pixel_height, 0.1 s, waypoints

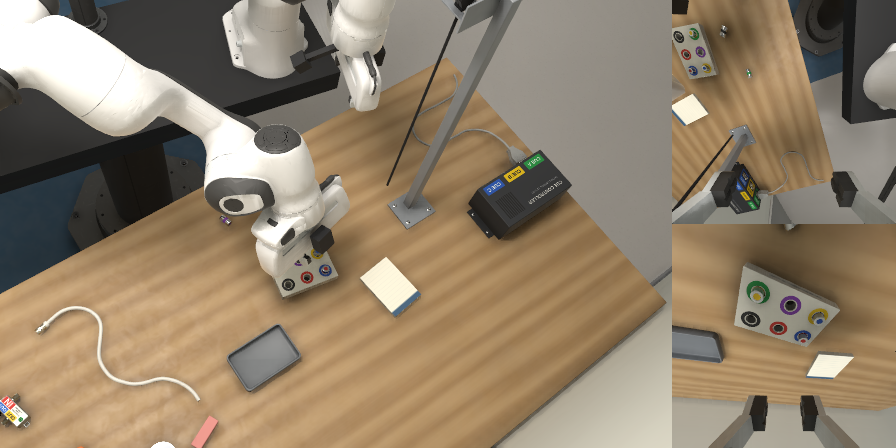R 106 1139 488, 29 92 -27, 66 1 75, 27. L 148 972 757, -1 100 -1, -27 1 96, 80. Camera 1262, 12 90 43, 99 -13 0

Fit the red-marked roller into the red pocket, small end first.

R326260068495480493500 L346078290500500500500
